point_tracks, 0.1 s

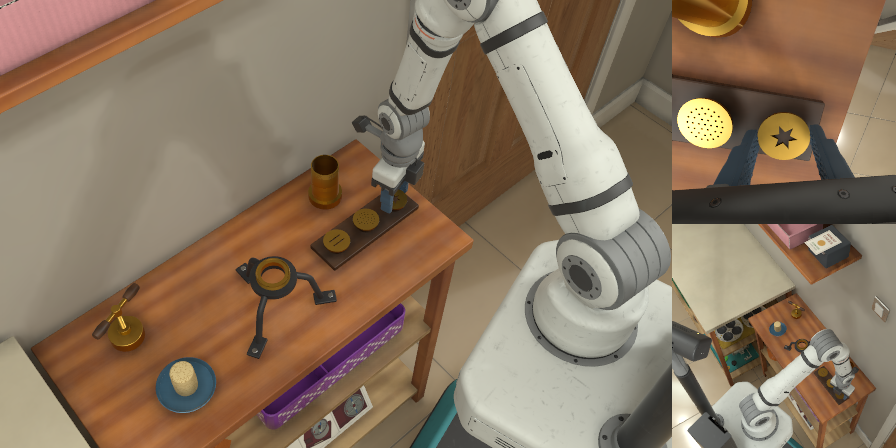R 113 -54 1502, -1 59 81, 55 -68 49, 49. Base. Camera 1221, 1 -59 -81
0: (398.6, 153.6, 1.405)
1: (384.8, 206.9, 1.485)
2: (403.2, 183.1, 1.519)
base: (0.000, 0.000, 0.000)

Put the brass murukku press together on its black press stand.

0: (398.0, 152.0, 1.400)
1: (384.6, 204.9, 1.481)
2: (402.2, 182.4, 1.513)
